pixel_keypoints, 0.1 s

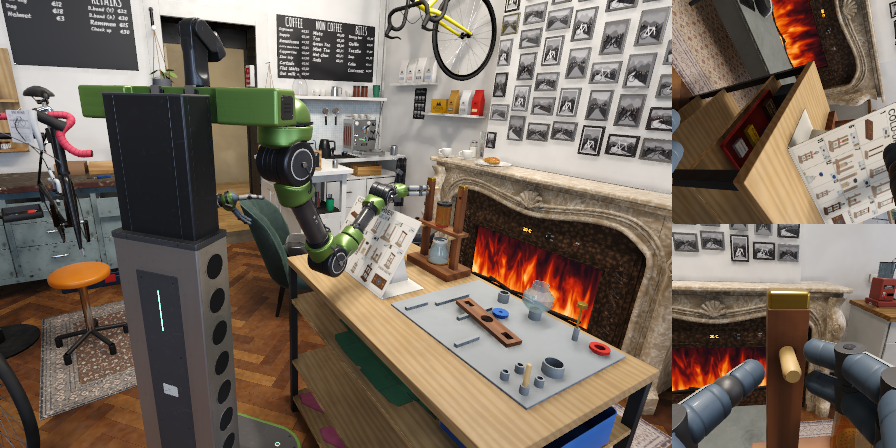R 350 -141 1561, 93 -7 35, 36 17 -92, 25, tips 0 -21 146, 12 21 147, -12 21 147. L -362 -63 1709, 86 31 42, 50 -71 -51, 126, tips 0 75 145, 12 -74 147, -12 -74 147. Base. Camera 657, 2 -95 -31

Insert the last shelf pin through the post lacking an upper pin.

R554450484577447481583448488t500500500i500500500m500500500 L392464500425459500412495500 B500500500
